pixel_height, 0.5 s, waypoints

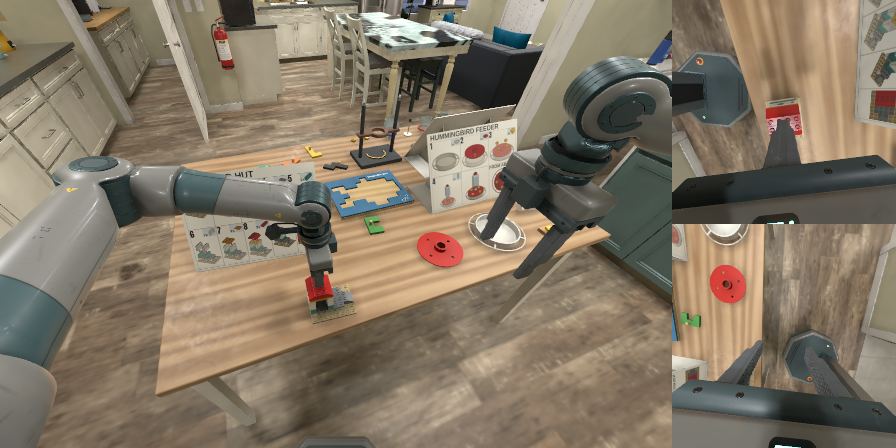R 299 366 299, 0 100 0, 26 0 -97, 78. L -45 583 378, 0 100 0, -25 0 97, 0. Base. Head 0 45. Camera 715, 0 71 71, 100 0 0

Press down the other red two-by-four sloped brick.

R503250348500500500500 L318283119499500500500 B500500500
